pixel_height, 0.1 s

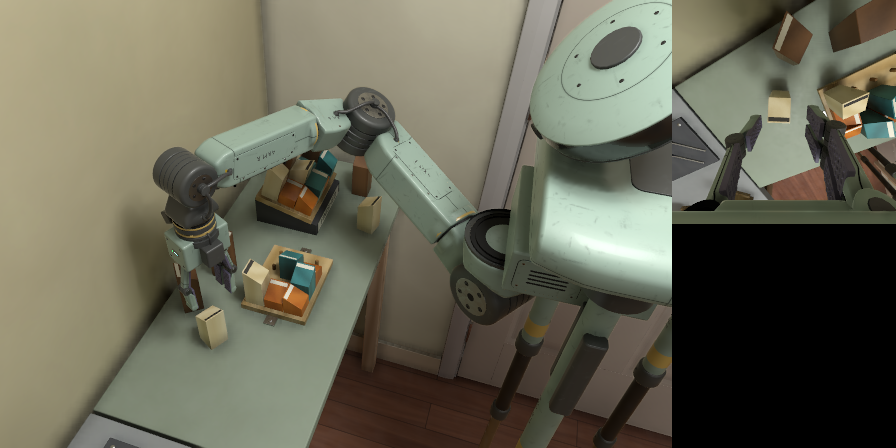R -202 799 670, 1 100 0, 71 0 70, 56. Base. Camera 932, 1 69 72, 100 -2 0

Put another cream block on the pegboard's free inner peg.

R204292130499503501500
